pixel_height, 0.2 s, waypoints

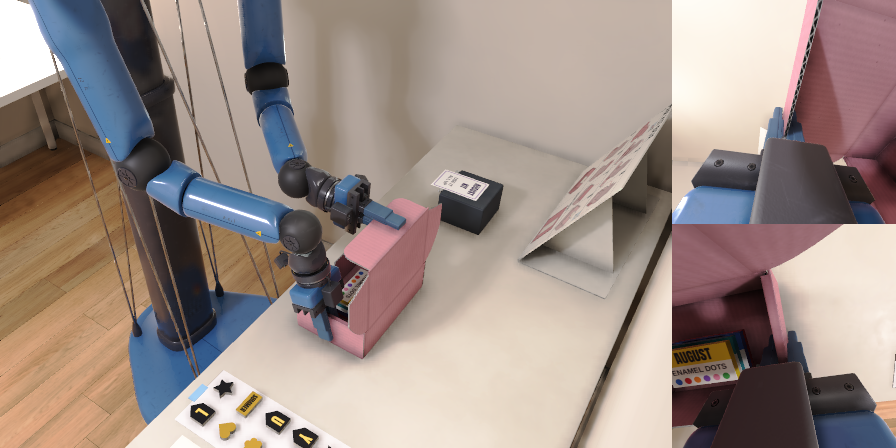R -14 907 784, 21 97 -14, -56 0 -83, 13. L 108 720 867, 82 6 -56, -5 100 3, 7. Base. Camera 937, 0 64 77, 100 0 0

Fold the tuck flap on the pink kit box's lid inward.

R328329030500500499487 L396226213490499484494 B500500500
